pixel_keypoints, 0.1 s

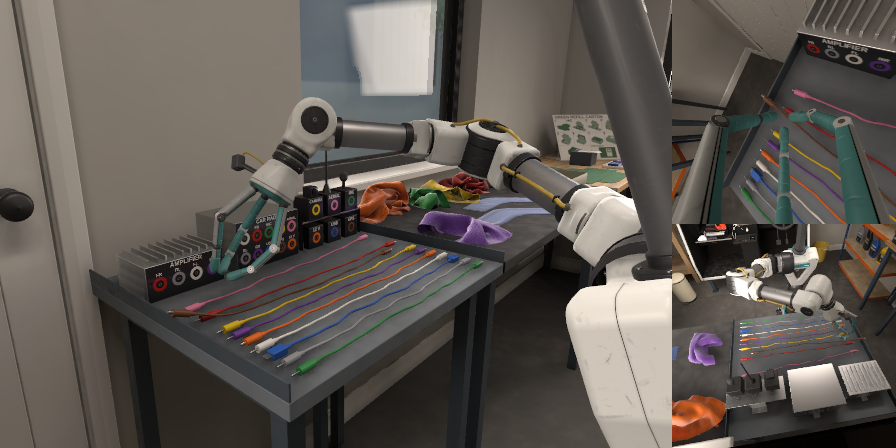R -188 77 768, -50 86 -8, 56 40 73, 19, tips 0 -17 199, 13 8 199, -13 8 199. Base. Camera 357, 0 -97 -26

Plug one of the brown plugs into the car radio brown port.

R425492505373569490385582478t500502499i496497499m504497499 B500500500
